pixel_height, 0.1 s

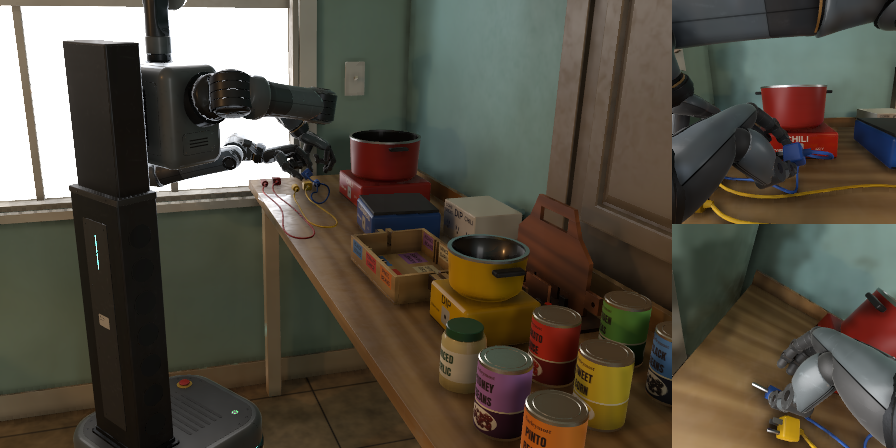R -54 511 2189, -1 99 11, 100 0 8, 35, tips 16 21 123, 26 72 125, 6 72 125, -13 40 67. L -89 476 1976, 67 65 -37, -73 46 -51, 9, tips 16 -28 123, 25 -63 125, 6 -45 63, -14 -43 56. Base. Camera 574, 0 31 95, 100 -1 0

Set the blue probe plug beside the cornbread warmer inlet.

R317167060500499500501t500500500i500500500m500500500r500500499 L303171098500500500491t510463483i497535481m500500500r500500500 B500500500
